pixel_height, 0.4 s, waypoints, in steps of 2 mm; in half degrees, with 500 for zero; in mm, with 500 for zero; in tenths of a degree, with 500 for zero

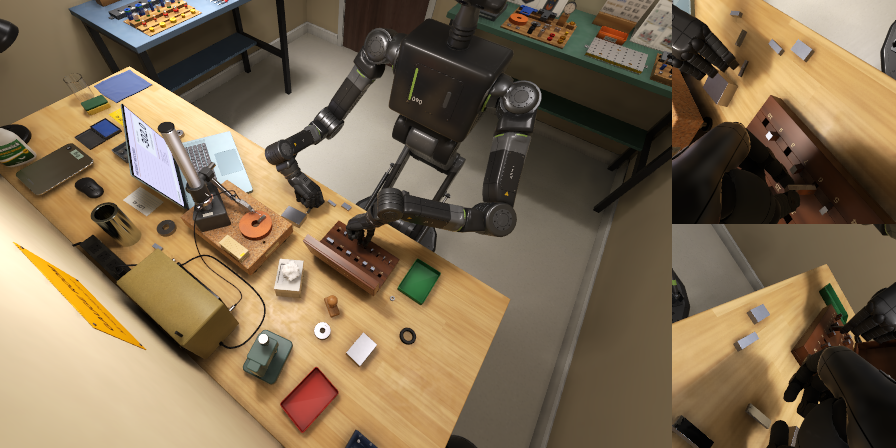R -57 921 662, -4 97 -25, 92 -6 -38, 10, tips 18 29 107, 18 65 108, 6 43 74, -10 40 66, -22 39 59. L 127 885 498, 9 93 -36, 71 -31 -63, 0, tips 15 -40 125, 16 -56 126, 6 -44 67, -10 -42 59, -21 -40 54. Base. Camera 1712, 4 84 54, 100 -4 0

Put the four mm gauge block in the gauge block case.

R308210379500500500501t500500500i500500500m500500499r500500499l501500499 L362241413502500500500t501493498i501506498m500500500r500501501l500500500 B500500500
